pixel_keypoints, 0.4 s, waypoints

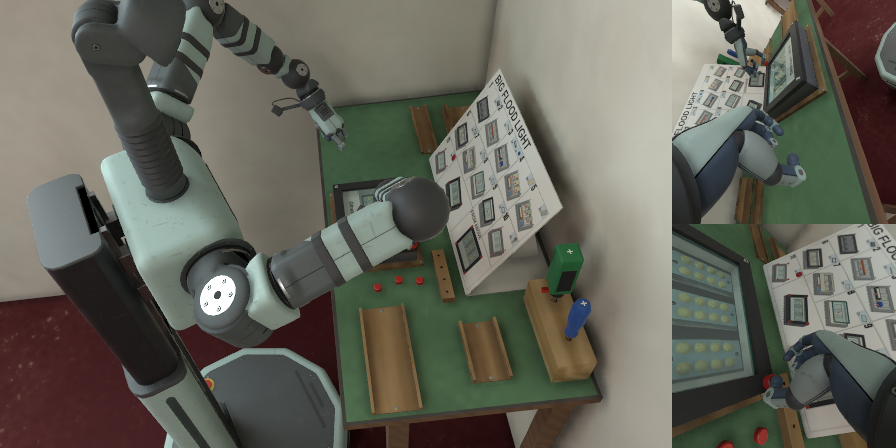R 183 33 1294, 8 63 77, 71 -58 40, 15, tips 13 20 89, 14 59 92, 5 36 62, -8 34 55. L -2 -200 1482, 27 55 79, -59 -55 59, 20, tips 14 -17 90, 14 -62 91, 5 -37 62, -8 -34 56. Base. Camera 1869, -8 -63 -77

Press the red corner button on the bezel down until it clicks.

R584465495576526495588510497t505494507i500500500m500500500r500500500 L486331501495375501504386501t500500500i500500500m500500500r500500500 B500500500
